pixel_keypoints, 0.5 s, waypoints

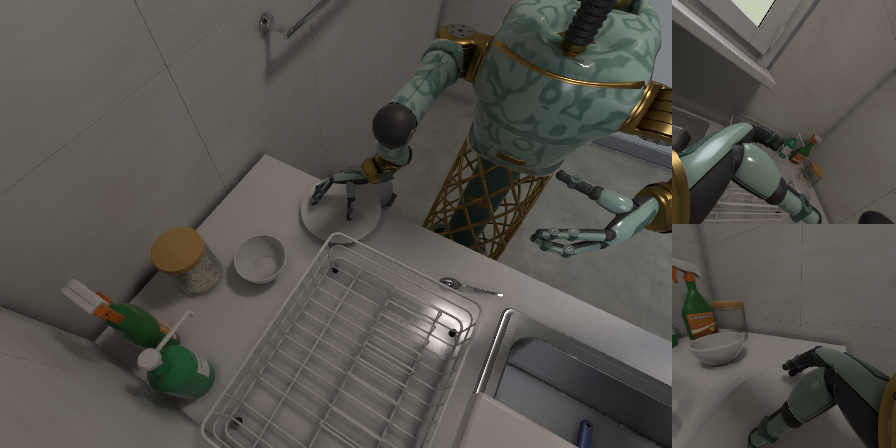R -9 -37 852, -37 90 25, -90 -41 16, 80, tips 13 -7 104, 18 85 106, 4 86 105. L 289 -25 470, -86 -36 37, 48 -82 32, 81, tips 13 10 103, 18 -89 104, 3 -89 105. Camera 751, -2 -52 -86

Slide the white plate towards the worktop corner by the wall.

R511416526510495526477472524t500501500i500500500m500500500 L822521500725427500704518500
